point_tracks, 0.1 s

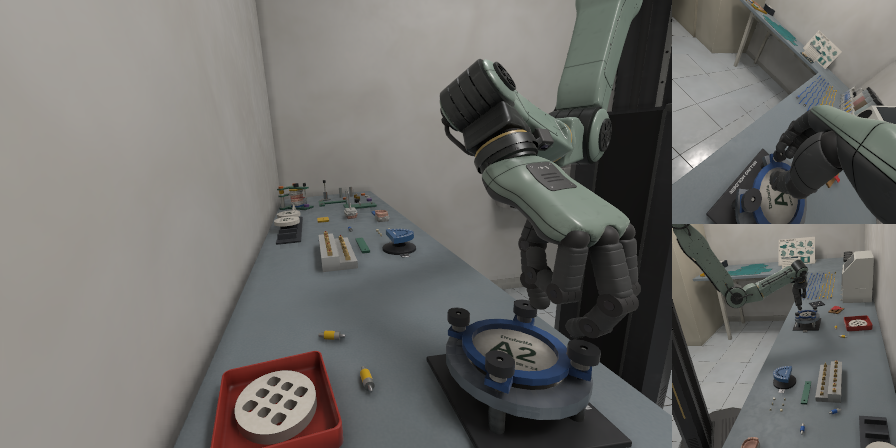R 246 89 344, 8 96 25, 28 22 -93, 32, tips 19 30 149, 30 82 150, 8 82 150, -13 49 79. Camera 317, -8 -96 -25
0: (573.7, 196.0, 0.313)
1: (539.9, 294.3, 0.368)
2: (585.7, 316.9, 0.319)
3: (0.019, 0.030, 0.149)
4: (0.030, 0.082, 0.150)
5: (0.008, 0.082, 0.150)
6: (-0.013, 0.049, 0.079)

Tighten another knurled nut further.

0: (580.5, 197.8, 0.304)
1: (539.9, 300.6, 0.355)
2: (598.7, 318.7, 0.315)
4: (0.031, 0.081, 0.150)
5: (0.008, 0.083, 0.150)
